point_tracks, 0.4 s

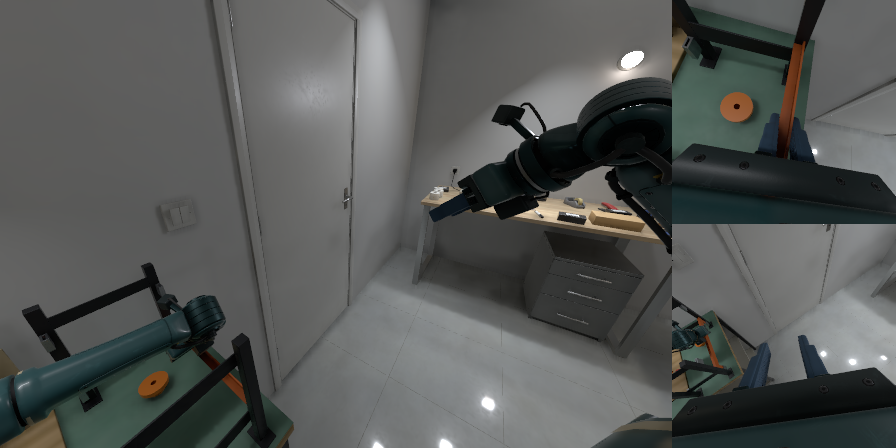R 193 -22 388, -37 34 86, 86 -21 45, 40. L -360 294 552, -53 58 62, 56 -31 77, 15. Base. Head -18 23. Camera 578, 0 -92 -38
0: (521.7, 173.2, 0.285)
1: (434.9, 213.6, 0.375)
2: (456.9, 207.1, 0.402)
10: (195.9, 328.5, 0.478)
11: (196.4, 337.2, 0.566)
12: (181.3, 347.5, 0.539)
base: (0.000, 0.000, 0.000)
head: (-0.317, 0.394)

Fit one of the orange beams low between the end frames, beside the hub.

0: (521.9, 173.2, 0.284)
1: (434.9, 213.6, 0.374)
2: (457.0, 207.2, 0.402)
10: (196.6, 330.9, 0.480)
11: (194.1, 341.4, 0.563)
12: (185.4, 347.3, 0.548)
